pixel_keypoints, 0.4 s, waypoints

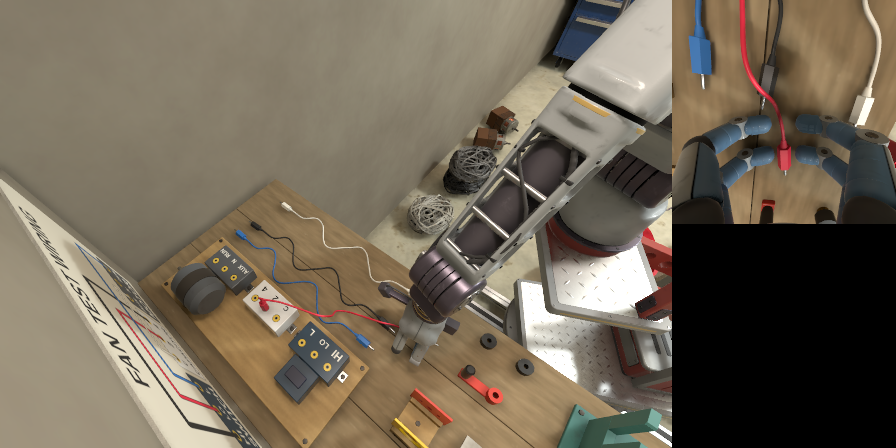R 156 221 647, 2 58 82, 52 -70 48, 23, tips 19 -20 130, 18 20 130, -18 19 129, -18 -19 129. Base. Camera 655, -5 -59 -80

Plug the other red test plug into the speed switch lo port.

R589632506573674510580653501t500506500i500493500m500495501r500504501 B500500500
